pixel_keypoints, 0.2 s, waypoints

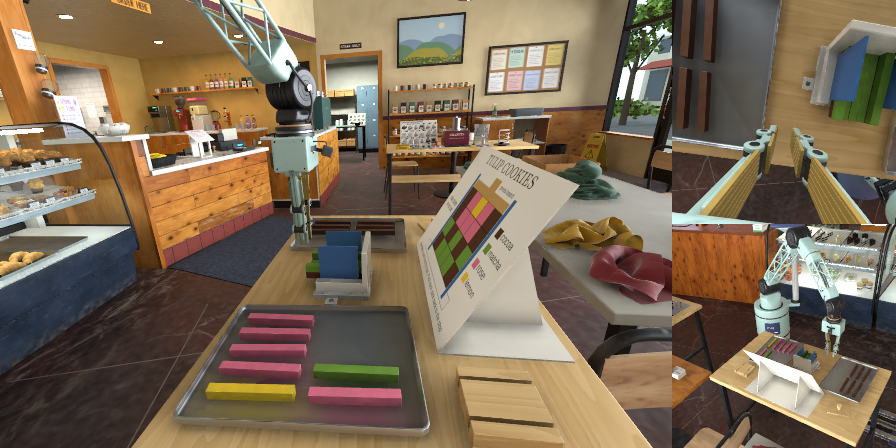R -83 23 834, 5 95 31, -14 32 -94, 25. Base. Camera 367, -5 -94 -33

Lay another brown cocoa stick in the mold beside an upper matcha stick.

R465438559471498557466506560 B500500500
